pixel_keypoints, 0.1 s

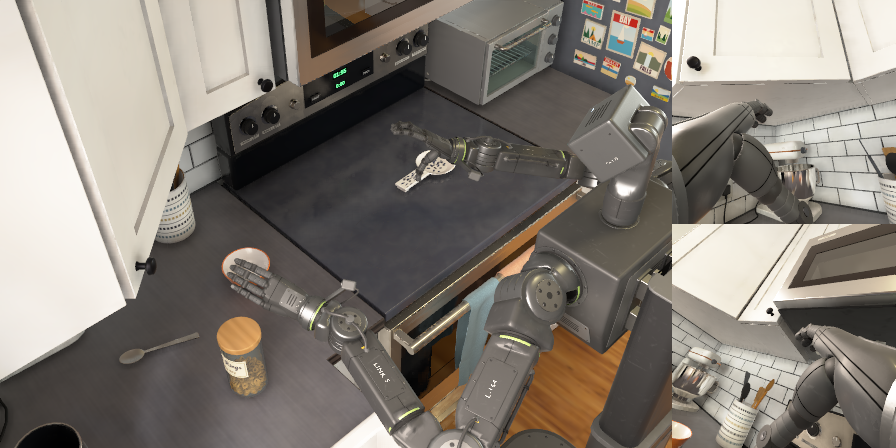R 155 -154 1685, -89 43 13, -43 -73 -53, 81, tips 13 -31 89, 17 110 90, 3 111 91, -11 111 88, -25 104 72. L -142 102 1371, -60 -20 77, 64 45 62, 81, tips 12 31 89, 17 -110 89, 3 -111 91, -11 -111 88, -26 -105 70. Camera 1293, -4 -73 -68

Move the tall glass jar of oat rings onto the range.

R608366512572431502553376514t500500500i500500500m500500500r500500500l500501499 L458633500443611500400597499t500500500m500500500r500500499l500500499
